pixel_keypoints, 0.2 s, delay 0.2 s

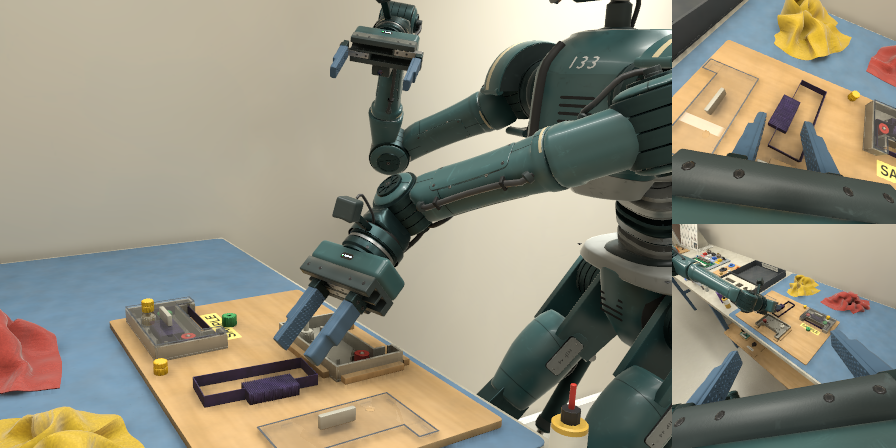R 56 -241 1096, -28 64 -71, -96 -21 19, 110. L -38 130 735, -58 74 -35, -66 -18 73, 44. Base. Camera 350, 1 -97 -23

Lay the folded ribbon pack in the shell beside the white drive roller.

R550228500 L516582451428684482449718468
